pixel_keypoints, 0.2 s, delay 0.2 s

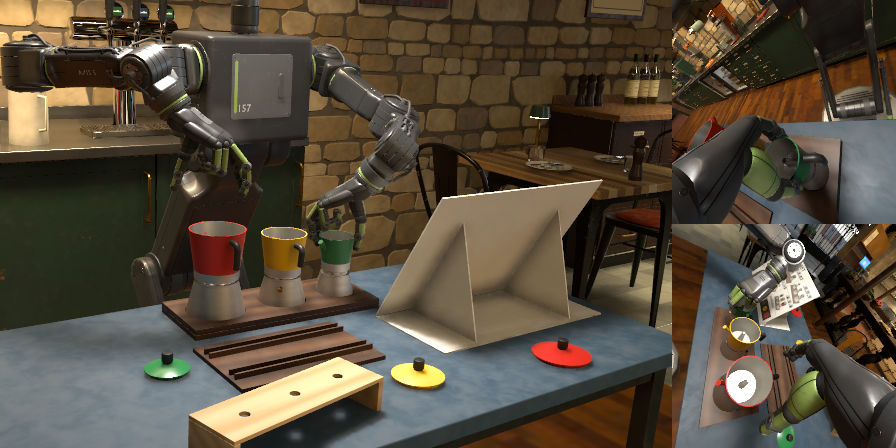R -216 -64 1420, -6 97 26, 100 6 1, 96, tips 15 -11 123, 23 105 124, 6 105 125, -10 40 66, -22 39 59. L 2 33 1623, -7 96 26, 95 15 -27, 57, tips 17 -10 124, 24 -81 125, 7 -83 125, -10 -43 56, -22 -42 51. Base. Camera 567, 6 -96 -26

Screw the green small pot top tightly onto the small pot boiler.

R375339500t499500500i500500500m500500500r500500499l500500499 L505431499520526498479515500t501504500i500496500m500496500r500500500l500500500 B500500500
